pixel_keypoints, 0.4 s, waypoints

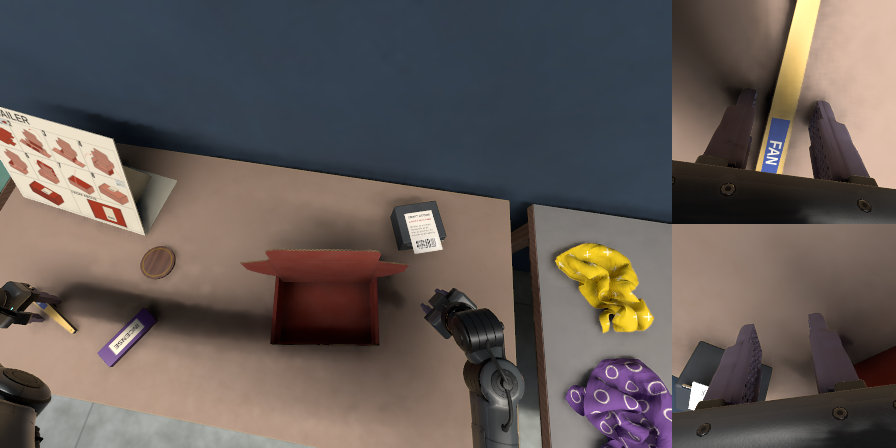R 241 192 749, -5 1 100, -71 71 -4, 40. L -766 223 799, 0 36 93, -54 79 -30, 45. Base. Head 0 69. Camera 840, 0 -36 -93

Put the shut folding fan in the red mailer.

R617636500 L165617504201640503221609503
